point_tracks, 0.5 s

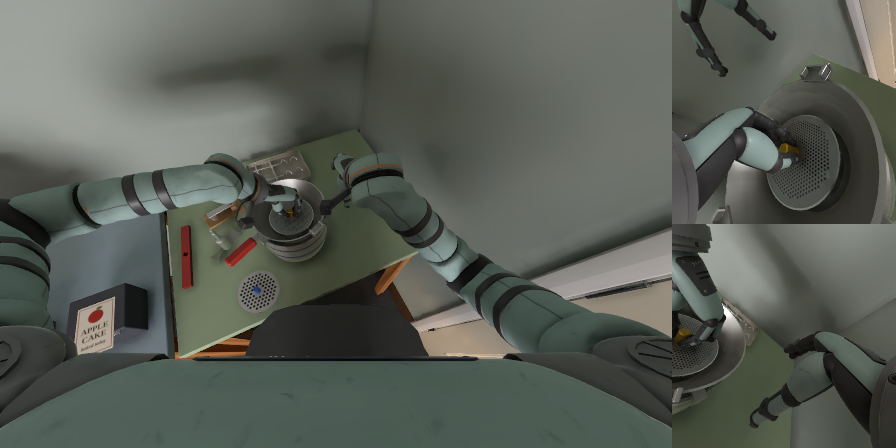R 12 -91 517, -6 31 95, -26 -92 29, 81, tips 13 -10 103, 18 89 104, 3 90 105. L -120 -29 587, 0 50 87, -86 44 -25, 7, tips 13 -30 105, 20 -48 105, 5 -50 105. Base. Camera 640, 0 -49 -87
0: (345.6, 151.6, 0.403)
1: (346.2, 203.1, 0.503)
2: (334.8, 165.0, 0.532)
3: (0.013, -0.010, 0.103)
4: (0.018, 0.089, 0.104)
5: (0.003, 0.090, 0.105)
10: (279.0, 181.9, 0.482)
11: (284.3, 214.1, 0.583)
12: (293.7, 209.7, 0.590)
13: (0.013, -0.030, 0.105)
14: (0.020, -0.048, 0.105)
15: (0.005, -0.050, 0.105)
base: (0.000, 0.000, 0.000)

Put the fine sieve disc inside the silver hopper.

0: (345.5, 151.6, 0.403)
1: (346.2, 203.1, 0.503)
2: (334.7, 165.0, 0.532)
10: (279.0, 186.6, 0.491)
11: (285.5, 216.3, 0.594)
12: (292.4, 213.1, 0.599)
13: (0.013, -0.043, 0.100)
14: (0.019, -0.042, 0.102)
15: (0.005, -0.043, 0.102)
